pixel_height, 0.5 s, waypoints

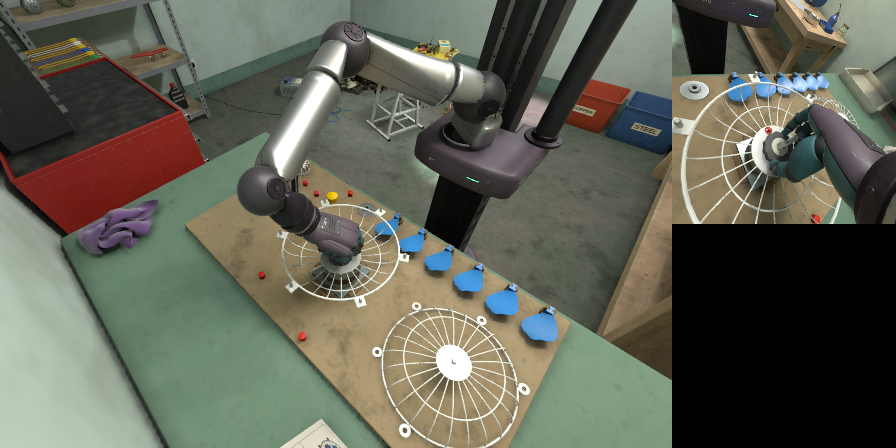R -7 519 374, 0 99 12, 100 1 -7, 28, tips 14 17 124, 15 76 125, 6 44 65, -10 41 58, -21 40 52. Base. Camera 626, -2 76 65, 100 3 0

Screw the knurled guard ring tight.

R339250107499628499485t501513498i501486498m500501498r499502498l500502498 B500500500
